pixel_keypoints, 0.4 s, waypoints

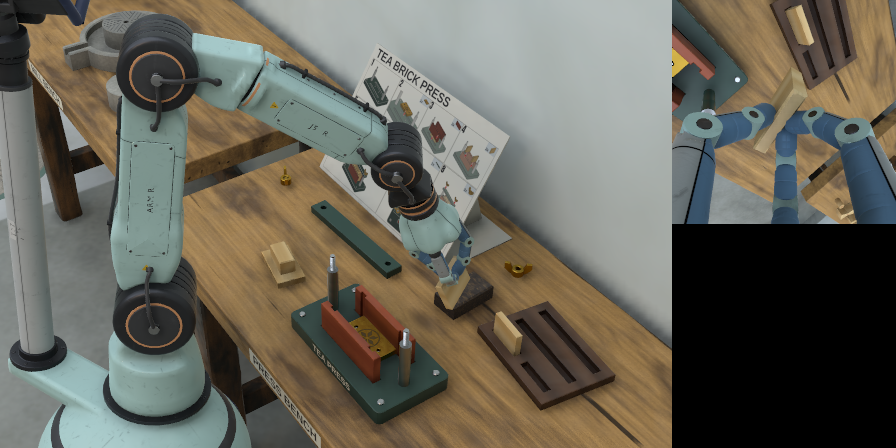R 179 75 1502, 38 67 64, 79 12 -60, 6, tips 0 -16 146, 5 6 143, -6 6 142. Base. Camera 2060, -1 -77 -63

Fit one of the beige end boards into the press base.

R554521526552600524560611525t500523486i492483490m509483490 B500500500
